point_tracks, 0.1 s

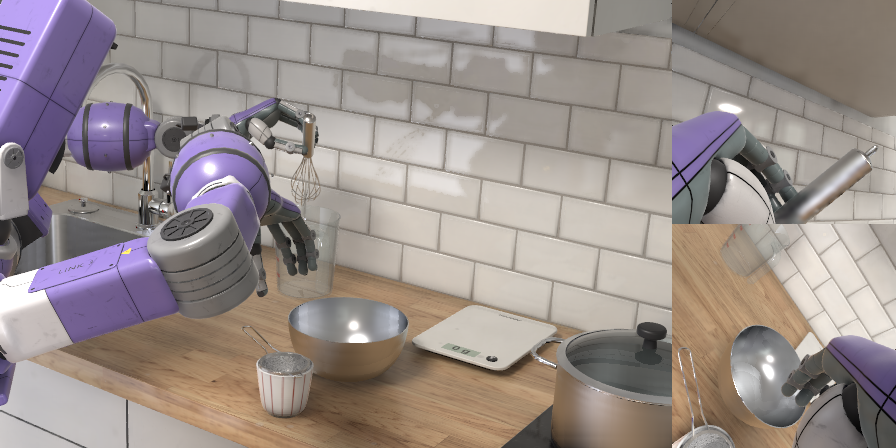R -78 72 1539, 22 96 16, 43 -24 87, 84, tips 15 -3 124, 21 96 125, 4 96 126, -12 97 122. L -49 -140 1871, 85 48 -21, -53 78 -33, 16, tips 15 -29 124, 21 -60 125, 4 -59 125, -13 -56 122. Camera 730, 4 -95 -30
0: (258.2, 190.5, 1.520)
1: (259.5, 286.0, 1.494)
2: (295.2, 264.8, 1.584)
3: (0.015, -0.003, 0.124)
4: (0.021, 0.096, 0.125)
5: (0.004, 0.096, 0.126)
6: (-0.012, 0.097, 0.122)
10: (245.8, 105.9, 1.896)
11: (300.0, 147.2, 1.865)
12: (311.4, 131.1, 1.877)
13: (0.015, -0.029, 0.124)
14: (0.021, -0.060, 0.125)
15: (0.004, -0.059, 0.125)
16: (-0.013, -0.056, 0.122)

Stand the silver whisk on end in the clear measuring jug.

0: (258.1, 190.5, 1.520)
1: (259.5, 285.9, 1.494)
2: (295.1, 264.8, 1.585)
5: (0.004, 0.096, 0.125)
10: (246.4, 124.5, 1.921)
11: (302.2, 160.7, 1.889)
12: (308.7, 151.9, 1.897)
13: (0.014, -0.043, 0.120)
14: (0.021, -0.051, 0.123)
15: (0.004, -0.057, 0.124)
16: (-0.012, -0.052, 0.120)
